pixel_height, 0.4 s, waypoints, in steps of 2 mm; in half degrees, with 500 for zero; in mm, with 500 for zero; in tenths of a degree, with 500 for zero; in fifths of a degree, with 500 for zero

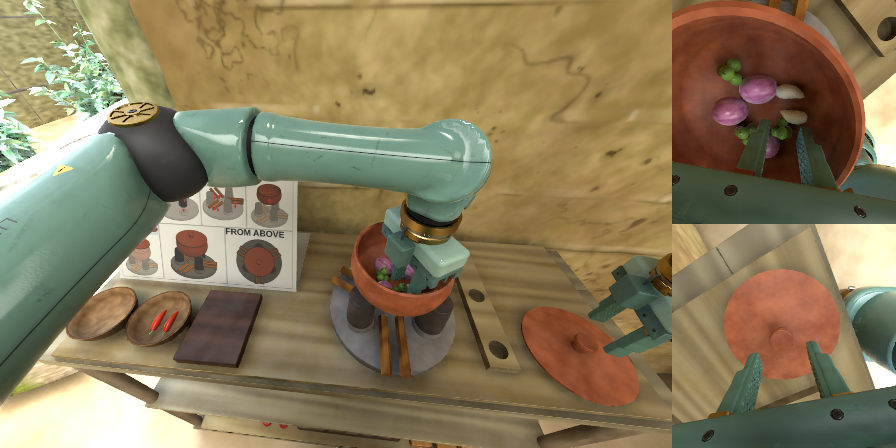R 436 378 170, -1 100 1, -34 1 -94, 48. L 113 324 224, -1 100 0, 42 1 -91, 29. Base. Head 5 41. Camera 1281, 0 66 75, 100 0 0

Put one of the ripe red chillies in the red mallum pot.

R608330452 L404273490500499500487 B500500500
